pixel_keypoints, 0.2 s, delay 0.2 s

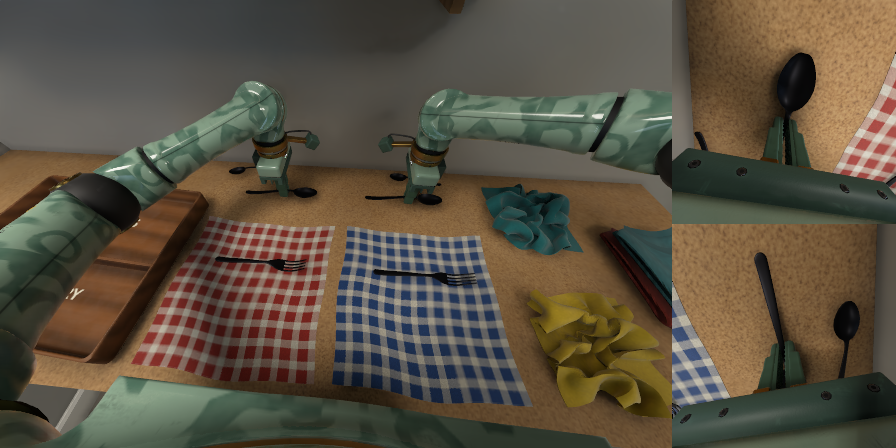R 181 -67 560, -2 57 82, 10 -81 57, 5. L -132 -87 572, 0 58 81, -7 81 -58, 6. Base. Head 6 54. Camera 1252, 0 -58 -81

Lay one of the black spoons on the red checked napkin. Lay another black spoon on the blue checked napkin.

R590391466573457476573449469 L435380466446447476447439469
